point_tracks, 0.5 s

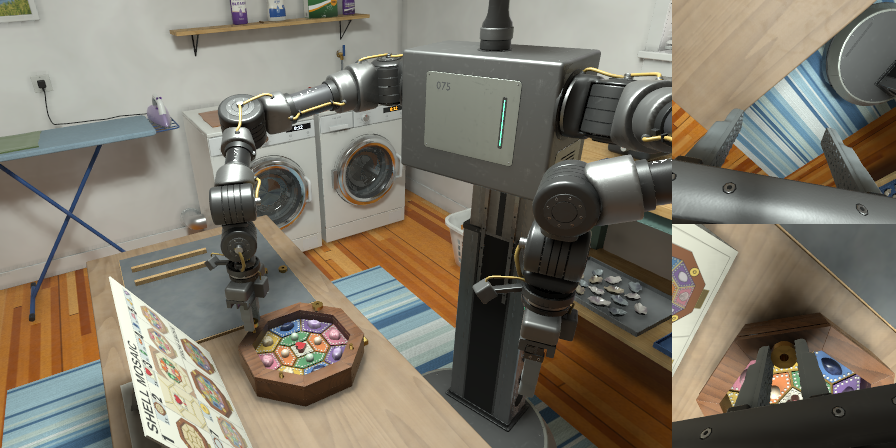R -186 214 1084, 5 89 46, 22 -46 86, 24. L 296 219 747, 2 88 47, 42 -43 80, 80. Base. Camera 763, -5 -89 -46
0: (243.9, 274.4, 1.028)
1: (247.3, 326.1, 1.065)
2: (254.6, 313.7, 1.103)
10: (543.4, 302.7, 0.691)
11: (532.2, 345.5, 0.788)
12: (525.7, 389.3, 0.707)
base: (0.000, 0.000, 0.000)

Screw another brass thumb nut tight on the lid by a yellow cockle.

0: (244.5, 279.0, 1.033)
1: (249.8, 326.9, 1.080)
2: (253.2, 321.1, 1.097)
10: (543.3, 302.5, 0.692)
11: (532.1, 345.3, 0.788)
12: (525.6, 389.1, 0.707)
